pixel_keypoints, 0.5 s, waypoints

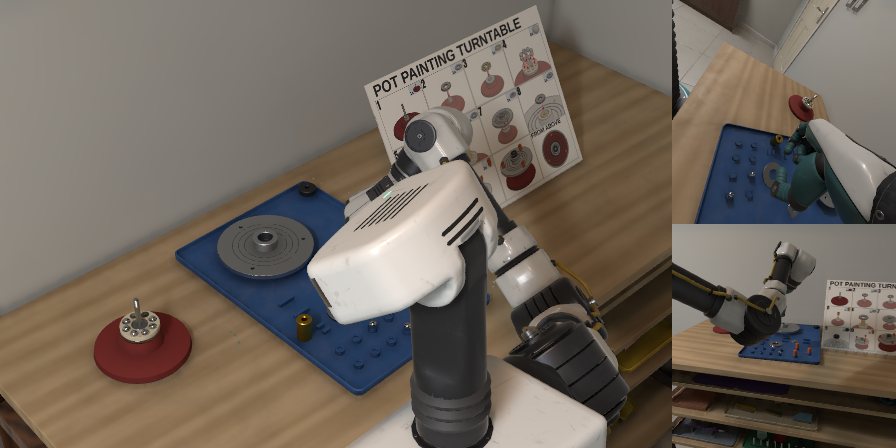R 55 57 1634, 0 79 61, -95 20 -25, 10, tips 18 29 107, 18 65 108, 6 44 74, -10 40 66, -21 39 59. Base. Camera 1930, 0 -79 -62

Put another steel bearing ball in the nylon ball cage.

R537516527t500500500i500500500m500500500r500500500l500500500 B500500500
